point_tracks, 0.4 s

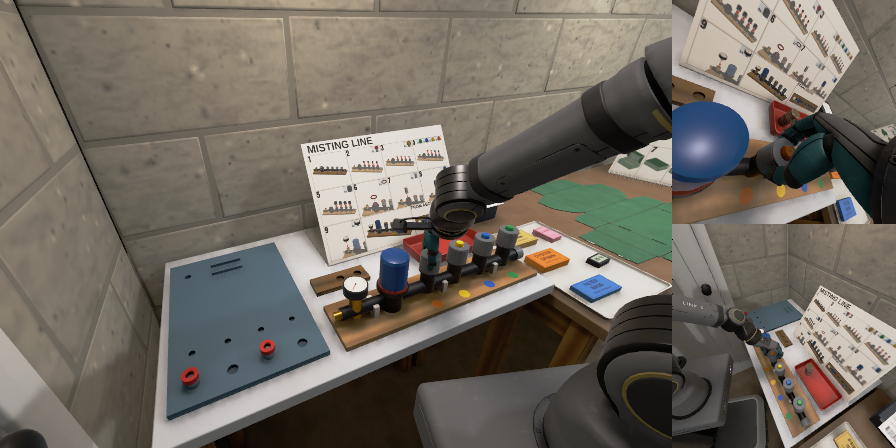R 185 68 601, 3 87 50, 23 -49 84, 31, tips 13 19 104, 20 62 105, 5 62 105. Camera 1283, -3 -87 -50
0: (438.0, 202.9, 0.541)
1: (429.9, 265.8, 0.580)
2: (429.0, 250.6, 0.622)
3: (0.013, 0.019, 0.104)
4: (0.020, 0.062, 0.105)
5: (0.005, 0.062, 0.105)

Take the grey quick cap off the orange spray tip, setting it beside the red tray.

0: (441.7, 180.1, 0.519)
1: (432.9, 244.8, 0.564)
2: (432.1, 234.6, 0.594)
3: (0.016, 0.047, 0.094)
4: (0.018, 0.045, 0.101)
5: (0.005, 0.045, 0.100)
